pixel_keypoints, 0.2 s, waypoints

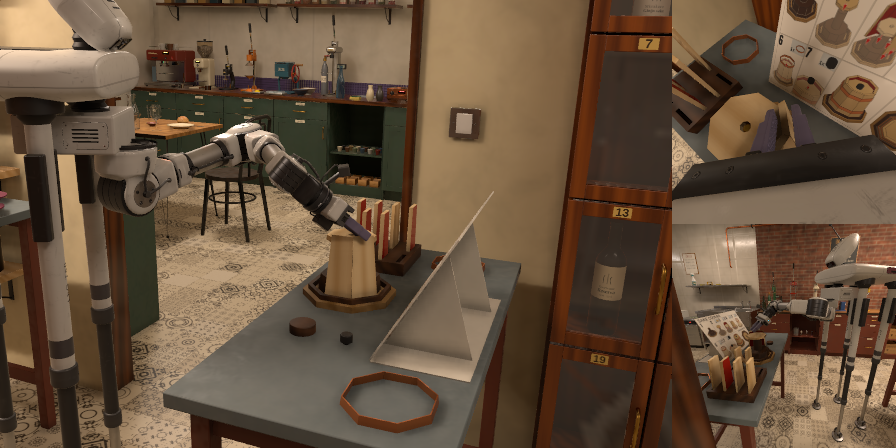R 58 22 1445, 71 56 41, 40 15 -90, 22. Base. Camera 587, 3 -96 -27

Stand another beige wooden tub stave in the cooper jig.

R487454497521498498530502499 B500500500
